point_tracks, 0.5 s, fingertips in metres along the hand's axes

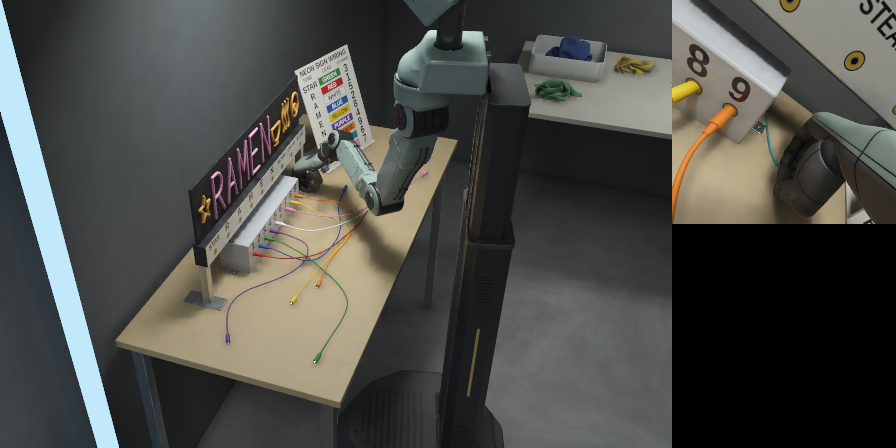R -104 -114 2640, 0 79 61, -90 -26 34, 0, tips 22 47 130, 25 63 131, 8 53 90, -13 48 80. Base. Camera 2305, 0 -81 -59
0: (304.7, 162.0, 2.566)
1: (308.1, 191.3, 2.636)
2: (303.0, 189.9, 2.643)
3 thumb: (0.022, 0.047, 0.130)
4 index: (0.025, 0.063, 0.131)
5 middle: (0.008, 0.053, 0.090)
6 ring: (-0.013, 0.048, 0.080)
base: (0.000, 0.000, 0.000)

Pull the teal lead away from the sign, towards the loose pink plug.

0: (308.2, 158.7, 2.554)
1: (311.5, 188.2, 2.625)
2: (306.4, 186.8, 2.631)
3 thumb: (0.023, 0.055, 0.125)
4 index: (0.027, 0.055, 0.127)
5 middle: (0.008, 0.052, 0.082)
6 ring: (-0.013, 0.048, 0.074)
